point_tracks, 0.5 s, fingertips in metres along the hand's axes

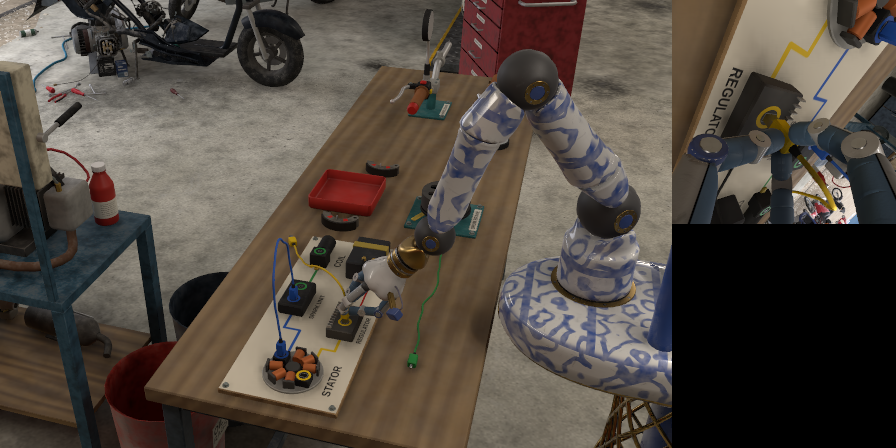R 26 166 1564, -61 58 54, -74 -66 -13, 8, tips 0 -8 143, 13 5 145, -13 5 145. Base. Camera 1857, 0 -86 -51
0: (387.3, 273.6, 1.499)
1: (353.6, 311.1, 1.565)
2: (343.0, 301.9, 1.562)
3 thumb: (0.000, -0.008, 0.143)
4 index: (0.013, 0.005, 0.145)
5 middle: (-0.013, 0.005, 0.145)
base: (0.000, 0.000, 0.000)

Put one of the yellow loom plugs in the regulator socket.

0: (387.1, 277.5, 1.503)
1: (354.8, 315.8, 1.571)
2: (341.7, 304.5, 1.566)
3 thumb: (0.000, -0.009, 0.143)
4 index: (-0.018, -0.001, 0.123)
5 middle: (0.019, -0.001, 0.122)
